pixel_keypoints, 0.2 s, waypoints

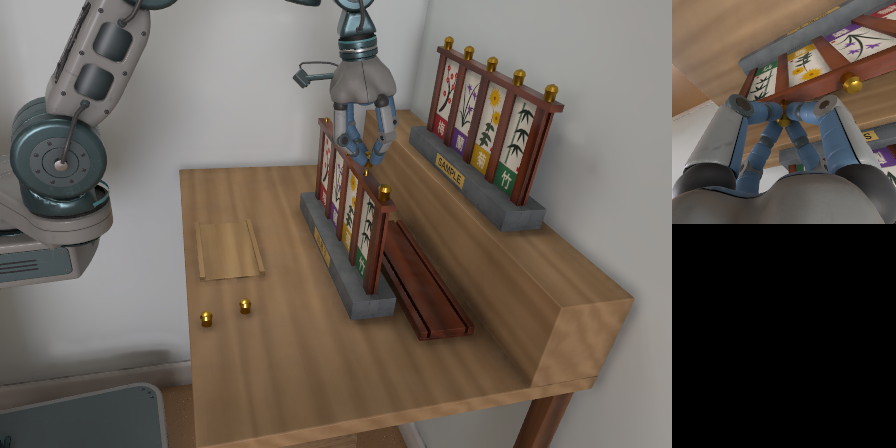R 55 -120 873, 12 87 47, 80 -37 47, 13, tips 0 -16 156, 16 0 157, 0 16 157, -16 0 157. Base. Camera 595, 9 -86 -50

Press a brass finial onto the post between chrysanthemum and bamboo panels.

R524297504526405507535400500t500519489i469500479m500470479r531500478 B500500500
